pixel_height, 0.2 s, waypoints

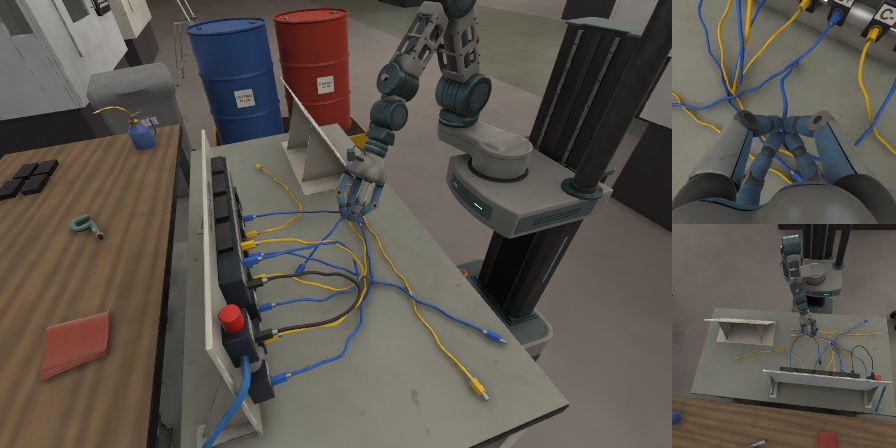R 5 530 663, -41 78 -48, -20 44 88, 8, tips 0 -14 157, 13 0 157, 0 13 157, -14 0 157. Base. Camera 632, -4 65 76, 100 6 0

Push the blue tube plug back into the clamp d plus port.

R356209101500489499492t500511494i484500491m500484491r516500492 B500500500
